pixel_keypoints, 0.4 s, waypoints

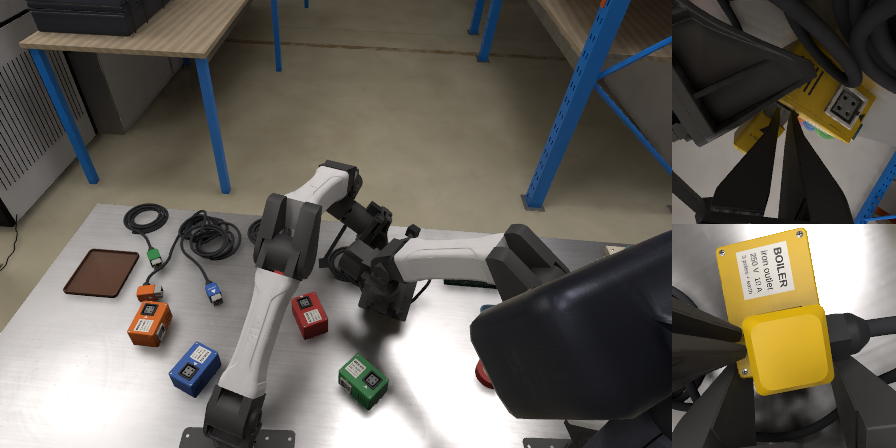R 137 125 1034, 17 31 94, 93 26 -26, 55. L 115 86 1025, 81 58 11, 12 -35 93, 8. Camera 817, 2 -73 -68

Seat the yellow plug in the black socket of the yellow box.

R555562500545573498572585501 L507511501550551502550561495
